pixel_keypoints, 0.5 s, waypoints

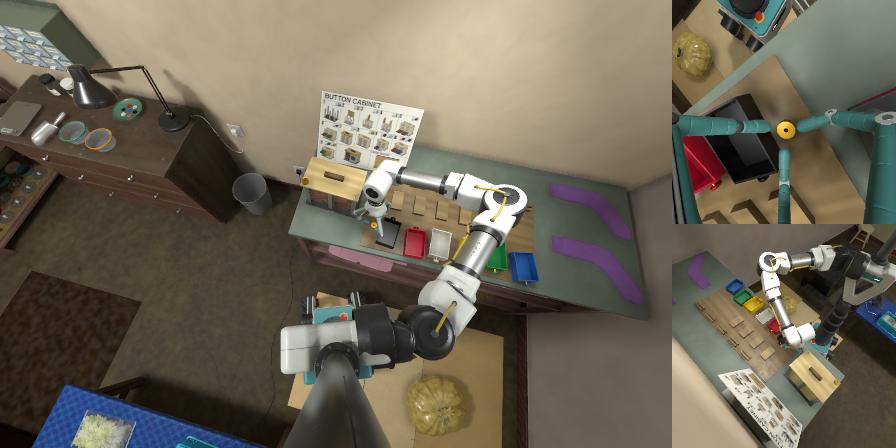R 166 13 1085, 10 48 87, -21 -84 49, 38, tips 0 -25 167, 22 13 168, -22 13 167. Base. Camera 1033, 0 -35 -94

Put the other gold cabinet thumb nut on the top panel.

R538483514539514510534494515t500499500i500499500m500500500 B500500500
